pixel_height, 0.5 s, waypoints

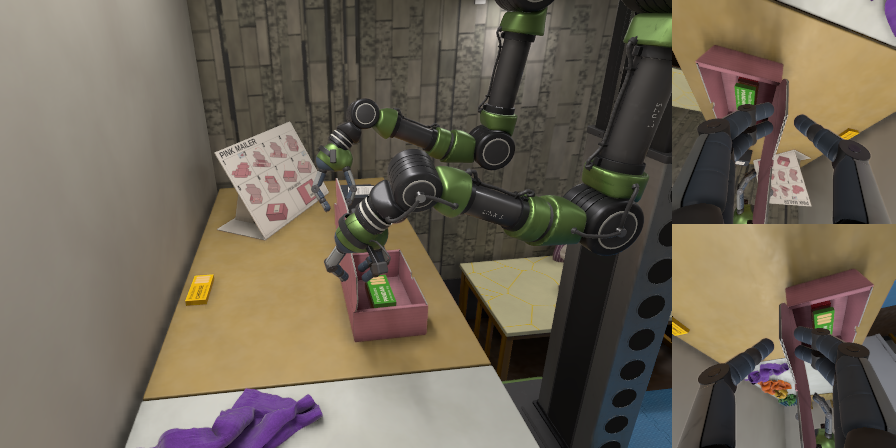R -19 445 1038, -2 91 -42, 100 -1 -7, 22, tips 0 -20 146, 12 19 147, -12 19 146. L 18 446 720, -11 91 41, -96 1 -28, 22, tips 0 20 145, 12 -19 147, -12 -19 147. Base. Camera 643, -2 43 90, 100 4 0

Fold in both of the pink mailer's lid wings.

R335204197500501499489t500505500i500494499m500496500 L354271197500499500490t500494500i500505500m500505500 B500500500
